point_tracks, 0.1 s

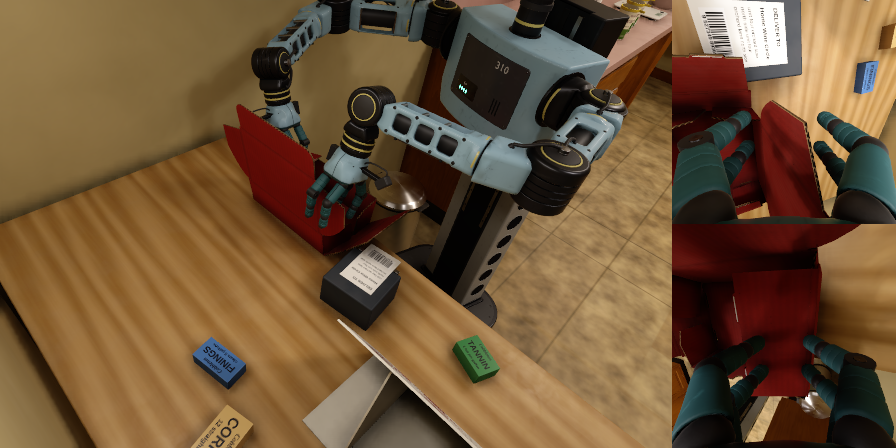R -116 -165 1087, 11 85 51, -72 -29 63, 39, tips 18 -27 131, 19 28 131, -19 28 131, -19 -26 131. L -10 -24 869, -33 81 48, -61 21 -76, 68, tips 19 42 131, 19 -42 131, -19 -42 131, -19 42 131. Base. Camera 1541, 11 -71 -70
0: (278.7, 107.2, 1.026)
1: (295.3, 157.9, 1.069)
2: (279.7, 153.3, 1.106)
3: (0.018, -0.027, 0.131)
4: (0.019, 0.028, 0.131)
5: (-0.019, 0.028, 0.131)
6: (-0.019, -0.026, 0.131)
10: (351.0, 156.7, 0.811)
11: (315.4, 215.4, 0.835)
12: (343.3, 206.9, 0.903)
13: (0.019, 0.042, 0.131)
14: (0.019, -0.042, 0.131)
15: (-0.019, -0.042, 0.131)
16: (-0.019, 0.042, 0.131)
base: (0.000, 0.000, 0.000)

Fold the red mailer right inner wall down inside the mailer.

0: (279.2, 110.3, 1.029)
1: (295.7, 160.6, 1.072)
2: (280.3, 156.0, 1.109)
4: (0.019, 0.028, 0.132)
6: (-0.019, -0.027, 0.131)
10: (351.0, 157.0, 0.811)
11: (315.3, 215.7, 0.835)
12: (343.4, 207.1, 0.903)
13: (0.019, 0.043, 0.131)
